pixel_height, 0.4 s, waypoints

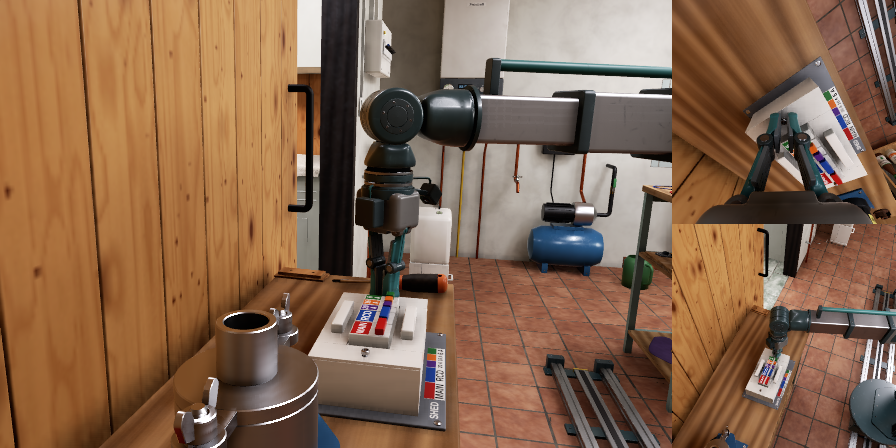R 70 235 695, 0 100 0, 72 0 -70, 7. Camera 309, 0 21 98, 100 -2 0

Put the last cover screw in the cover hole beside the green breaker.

R384287073500623500493
